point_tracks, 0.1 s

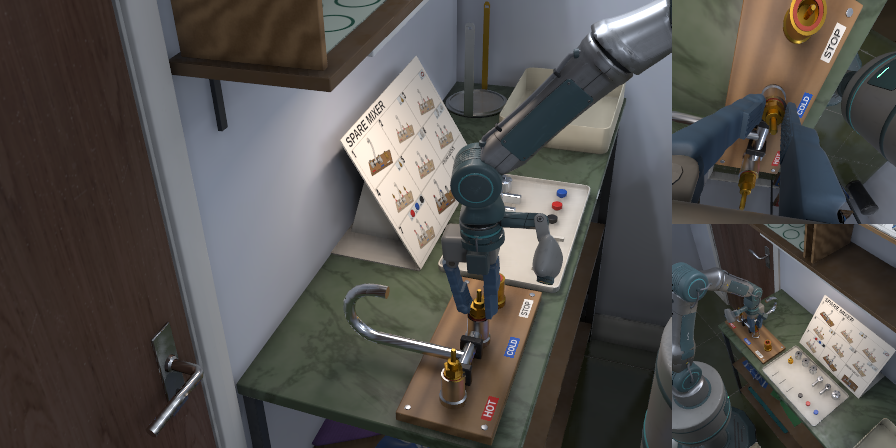R 246 136 1282, 16 84 53, 93 6 -37, 24. Base. Camera 924, -8 -83 -55
0: (481.4, 246.0, 1.219)
1: (472.1, 305.1, 1.290)
2: (499.4, 307.7, 1.274)
base: (0.000, 0.000, 0.000)

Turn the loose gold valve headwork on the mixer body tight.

0: (480.6, 246.5, 1.218)
1: (478.4, 306.2, 1.285)
2: (487.8, 311.0, 1.271)
